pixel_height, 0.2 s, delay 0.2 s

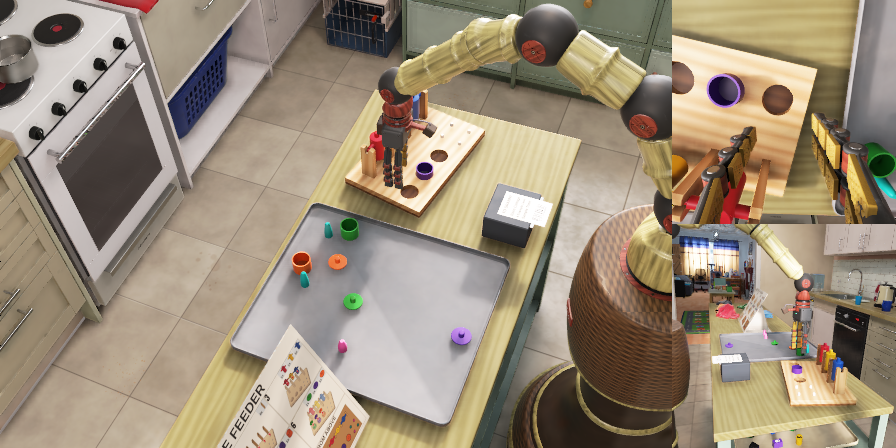R 46 1473 1358, 0 100 1, -34 1 -94, 63. Base. Camera 1580, -6 77 63, 100 7 0

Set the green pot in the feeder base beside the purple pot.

R368188118499469501500 B500500500
